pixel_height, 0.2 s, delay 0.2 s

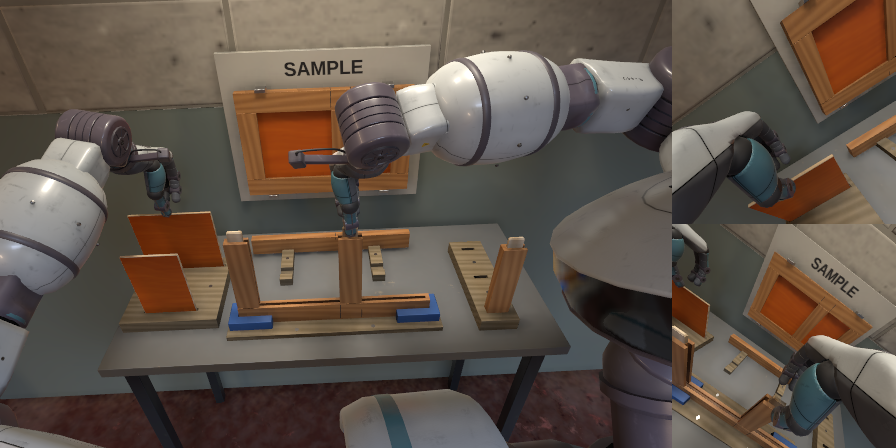R 11 435 616, 2 100 1, -9 -1 100, 38, tips 21 29 153, 30 87 154, 6 87 155. L -373 485 756, 0 100 9, 3 9 -100, 25, tips 21 -35 153, 30 -81 155, 6 -81 154. Base. Camera 705, -1 59 81, 100 3 0

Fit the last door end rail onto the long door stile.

R369200303500543500501t500500500i500499500m500499500 L168201219500500500501t500500500i500500500m500500500 B500500500
